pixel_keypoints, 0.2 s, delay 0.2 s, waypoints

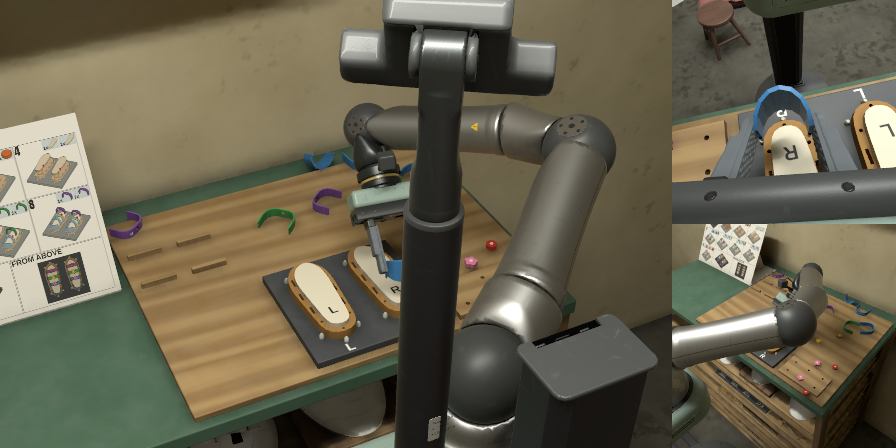R 99 60 1625, 22 96 -18, -96 18 -22, 46. Base. Camera 1141, -1 -80 -61

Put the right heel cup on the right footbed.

R538474504576575511544590509 B500500500
